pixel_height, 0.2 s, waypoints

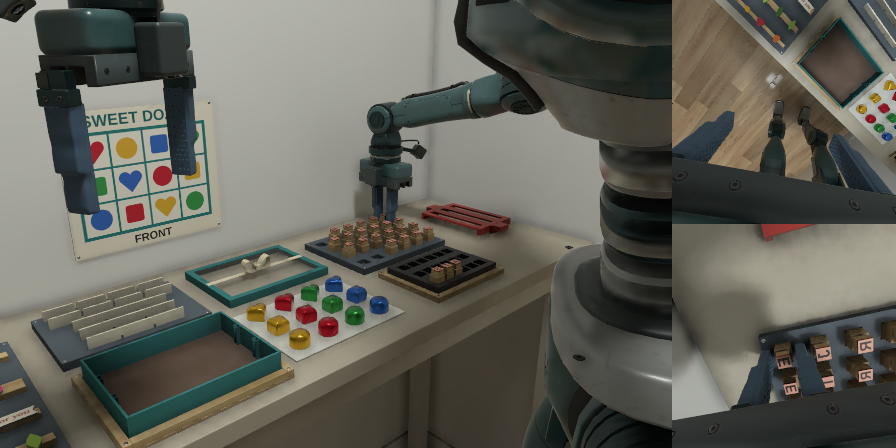R 99 367 1144, 0 100 0, 66 0 -75, 27. L -156 103 431, 0 100 0, 34 0 94, 110. Base. Camera 398, 0 32 95, 100 1 0

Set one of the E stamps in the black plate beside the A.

R383217029500500500500 L138175296 B500500500
